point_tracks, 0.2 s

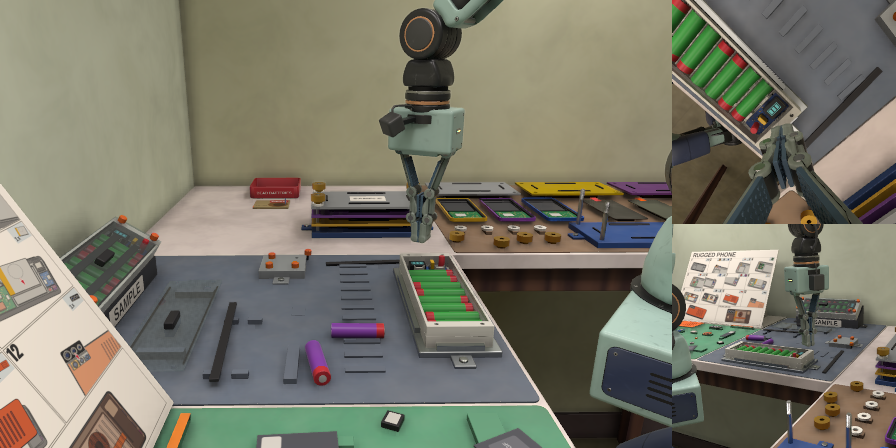R 130 8 806, 0 95 30, -87 -14 46, 0. Base. Camera 1146, 0 -95 -30
0: (423.9, 150.1, 0.770)
1: (426.3, 229.1, 0.801)
2: (413.9, 227.1, 0.810)
base: (0.000, 0.000, 0.000)

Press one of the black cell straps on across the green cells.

0: (408.2, 148.5, 0.786)
1: (410.0, 226.5, 0.815)
2: (400.2, 223.6, 0.829)
